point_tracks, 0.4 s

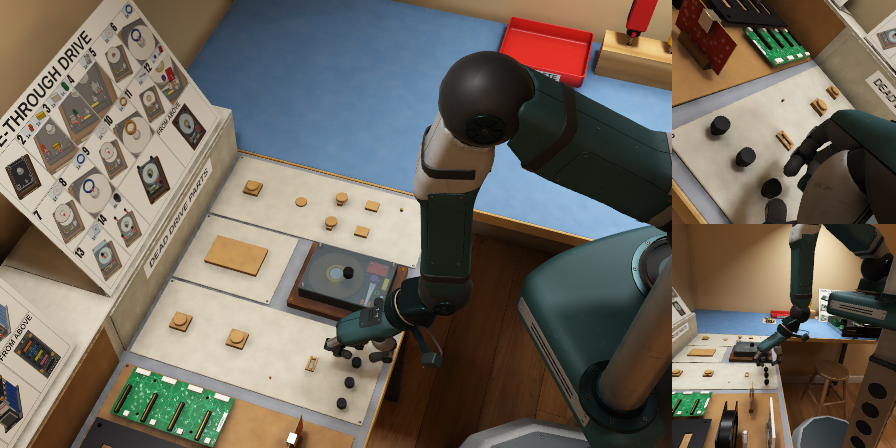R 39 217 1258, 0 62 79, -99 -10 8, 15, tips 17 26 107, 17 68 108, 6 44 74. Base. Camera 1145, 0 -62 -79
0: (361.4, 318.7, 1.164)
1: (370.1, 358.8, 1.257)
2: (348.8, 356.3, 1.260)
3: (0.017, 0.026, 0.107)
4: (0.017, 0.068, 0.108)
5: (0.006, 0.044, 0.074)
base: (0.000, 0.000, 0.000)

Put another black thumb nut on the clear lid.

0: (357.3, 323.9, 1.176)
1: (366.2, 363.2, 1.269)
2: (345.3, 360.7, 1.272)
